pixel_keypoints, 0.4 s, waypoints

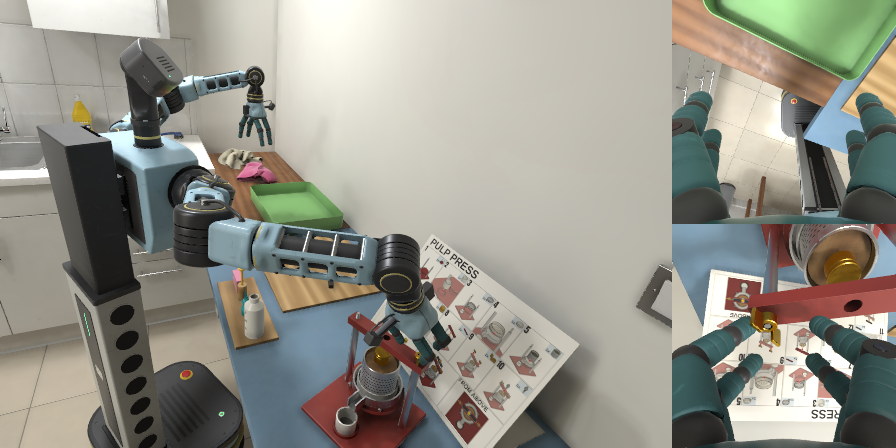R 150 214 686, 28 71 65, -58 -41 70, 41, tips 18 -29 131, 19 28 131, -19 28 131, -19 -27 131. L -307 -326 1430, -10 89 44, 75 36 -56, 112, tips 19 66 131, 19 -66 131, -19 -66 131, -19 66 131. Base. Camera 1508, 10 -89 -45

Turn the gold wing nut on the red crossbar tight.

R562615504584686506563657501t501502500i500500499m500500500r500500500 L419322500430377500408365500 B500500500
